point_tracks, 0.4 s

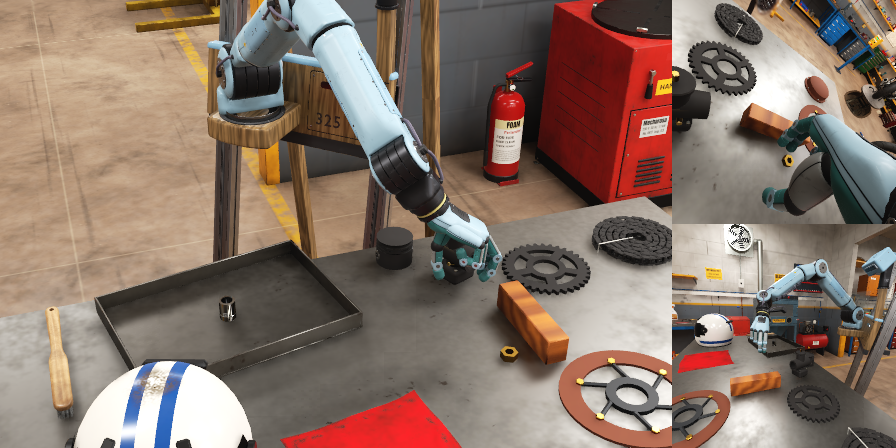R 214 82 1559, 0 89 46, 100 -2 2, 56, tips 15 11 124, 24 82 125, 7 83 125, -10 40 66, -21 39 60. Camera 998, -1 -86 -52
0: (464.9, 207.9, 1.503)
1: (438.2, 271.1, 1.558)
2: (482.8, 270.4, 1.560)
3: (0.015, 0.011, 0.124)
4: (0.024, 0.082, 0.125)
5: (0.007, 0.083, 0.125)
6: (-0.010, 0.040, 0.066)
7: (-0.021, 0.039, 0.060)

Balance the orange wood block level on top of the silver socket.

0: (529.5, 211.6, 1.498)
1: (504.1, 278.6, 1.543)
2: (544.7, 271.0, 1.562)
6: (-0.010, 0.041, 0.066)
7: (-0.021, 0.039, 0.059)
